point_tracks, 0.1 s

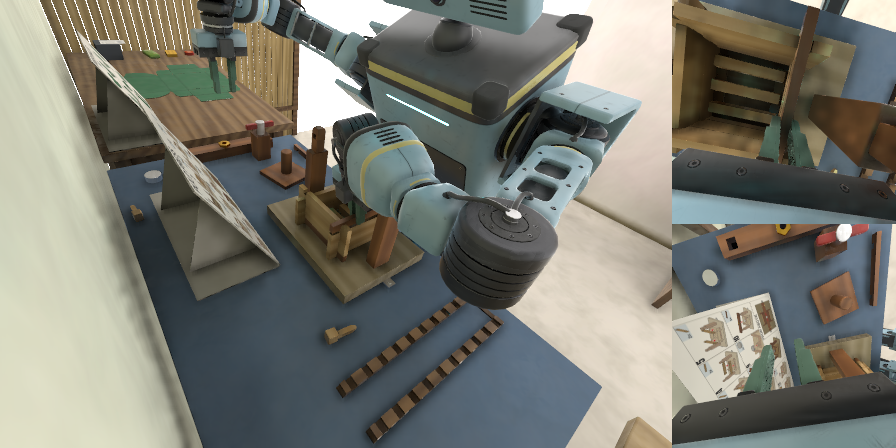R -277 -342 765, -12 76 64, 81 -31 51, 28. L 49 -18 700, 6 66 75, 60 58 -56, 11. Base. Camera 567, 11 -75 -65
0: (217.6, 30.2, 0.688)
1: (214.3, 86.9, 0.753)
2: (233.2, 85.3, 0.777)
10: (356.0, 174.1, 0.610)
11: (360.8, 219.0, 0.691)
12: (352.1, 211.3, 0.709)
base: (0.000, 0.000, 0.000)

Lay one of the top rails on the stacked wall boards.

10: (356.7, 172.6, 0.609)
11: (359.5, 216.7, 0.693)
12: (353.8, 211.7, 0.704)
